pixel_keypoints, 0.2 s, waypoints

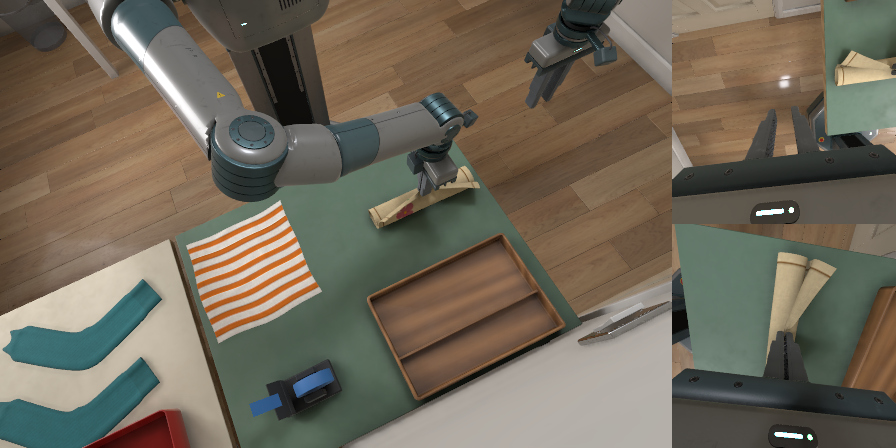R 204 -82 946, 11 38 92, 41 82 -39, 3. L 431 -269 868, 11 38 92, -90 42 -7, 26. Base. Camera 1702, -11 -38 -92

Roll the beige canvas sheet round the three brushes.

R580382532574419528578429529 L723246500691316500710304500 B500500500
